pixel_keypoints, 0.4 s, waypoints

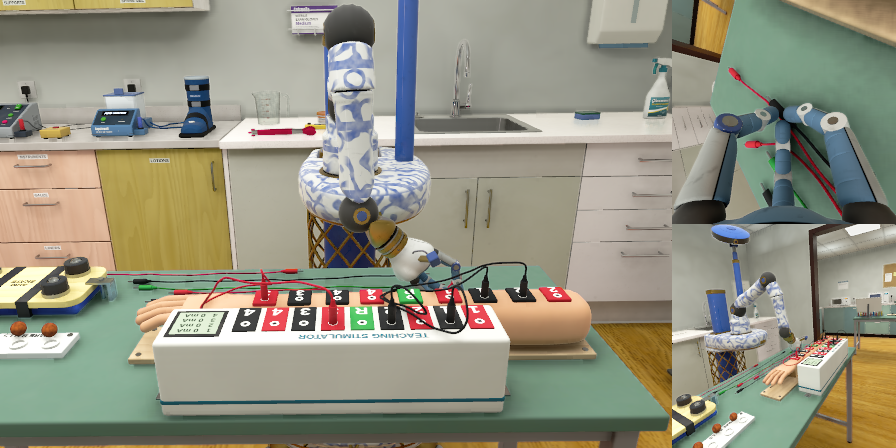R 227 139 1025, 74 64 23, -68 69 26, 6, tips 0 -16 147, 12 1 144, -5 1 140. Base. Camera 1297, -2 -94 -34

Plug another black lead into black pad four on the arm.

R569509469613564478605574475t500500500i493501497m510496493 B500500500
